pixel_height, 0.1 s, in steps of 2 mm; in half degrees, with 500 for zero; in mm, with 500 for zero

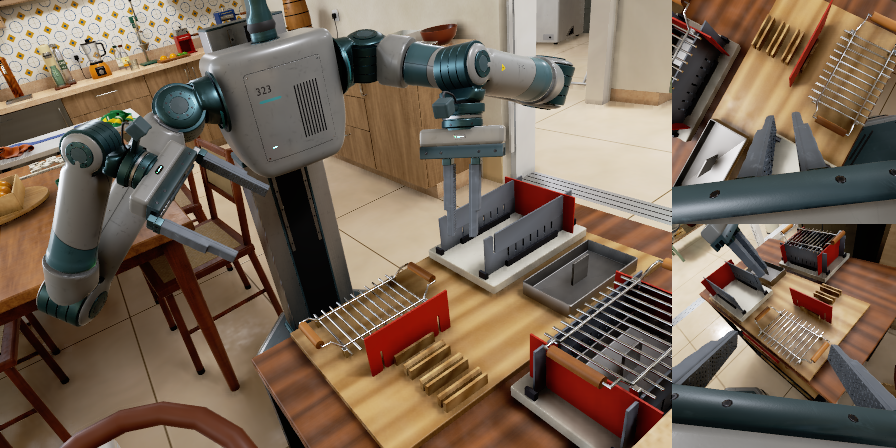R -217 321 659, 77 63 -6, -34 34 -88, 128. L 132 412 662, -14 94 -32, -92 0 38, 24. Camera 1332, -10 48 87, 98 20 0

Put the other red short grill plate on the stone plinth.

R245219505500500500500 L439247459499525500500
